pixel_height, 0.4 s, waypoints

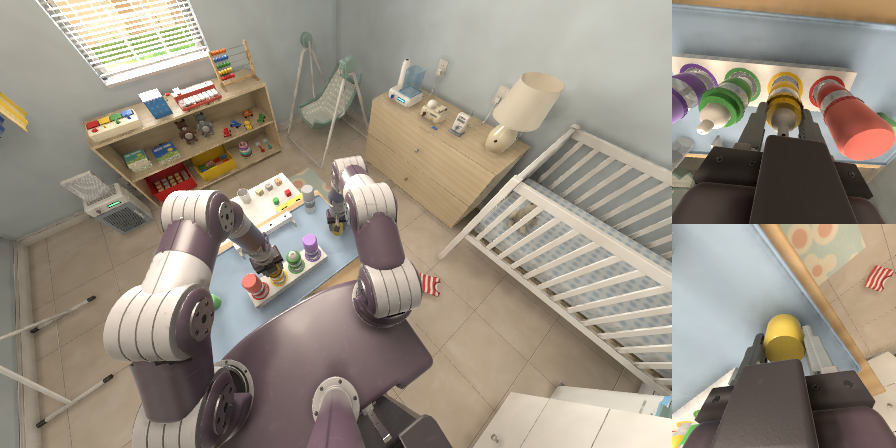R 5 901 542, -1 100 0, 99 1 14, 52. L -236 801 299, -1 100 2, -85 0 -53, 46. Base. Camera 940, 0 85 53, 100 0 0

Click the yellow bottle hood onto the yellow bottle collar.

R336226039500500500498 L273270124499521499490 B500500500
